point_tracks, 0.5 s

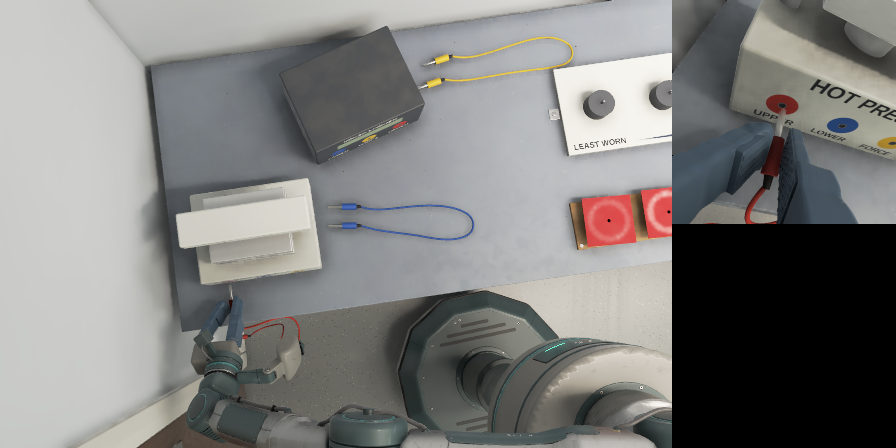R -205 164 1352, 3 -69 72, 98 -10 -15, 11. Base. Camera 2311, -1 -11 -99
0: (224.6, 353.9, 1.266)
1: (226.1, 305.0, 1.355)
2: (241.1, 303.6, 1.350)
base: (0.000, 0.000, 0.000)

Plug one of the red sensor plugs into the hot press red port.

0: (223.8, 347.1, 1.267)
1: (227.9, 298.3, 1.355)
2: (237.5, 297.5, 1.352)
base: (0.000, 0.000, 0.001)
